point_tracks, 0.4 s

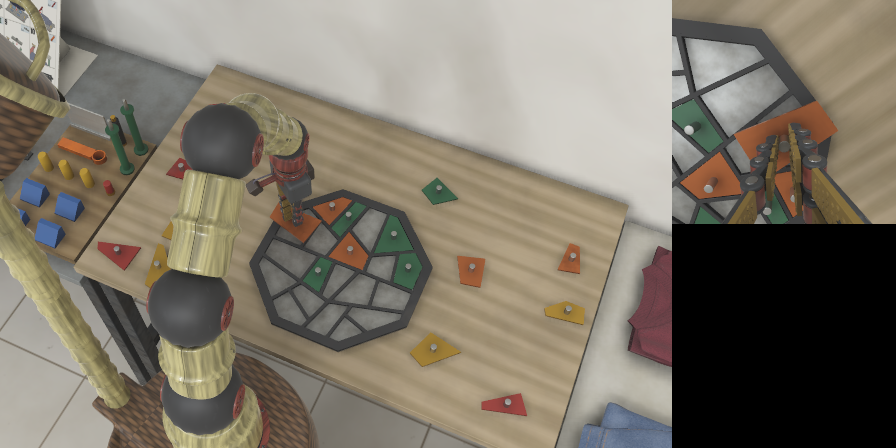R -90 -19 1750, 1 52 86, -49 -74 45, 11. Base. Camera 1550, -1 -53 -85
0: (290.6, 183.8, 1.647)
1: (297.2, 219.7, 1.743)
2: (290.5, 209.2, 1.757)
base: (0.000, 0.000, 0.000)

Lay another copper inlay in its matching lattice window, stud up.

0: (285.1, 212.8, 1.622)
1: (290.9, 246.2, 1.720)
2: (286.3, 239.3, 1.729)
